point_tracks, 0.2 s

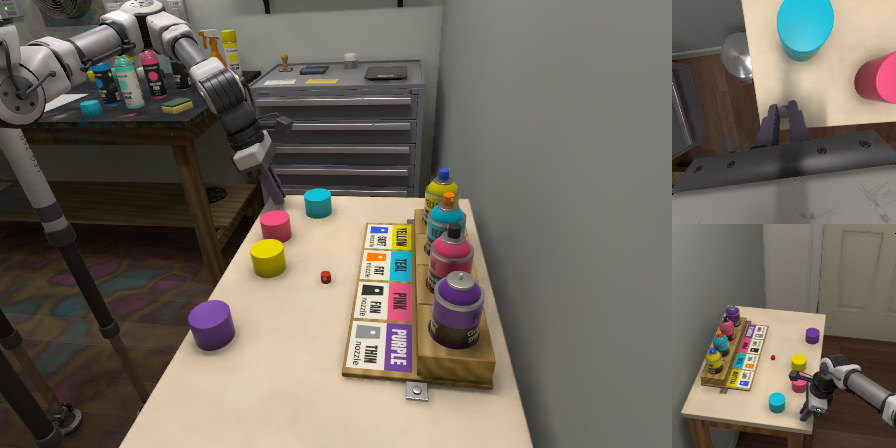R -117 -58 830, 38 79 47, -4 52 -85, 14. Camera 1248, -6 -85 -52
0: (249.1, 142.2, 0.773)
1: (278.8, 190.8, 0.844)
2: (276.1, 198.6, 0.815)

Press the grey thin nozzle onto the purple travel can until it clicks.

0: (249.5, 134.9, 0.757)
1: (279.2, 186.6, 0.823)
2: (277.6, 191.1, 0.806)
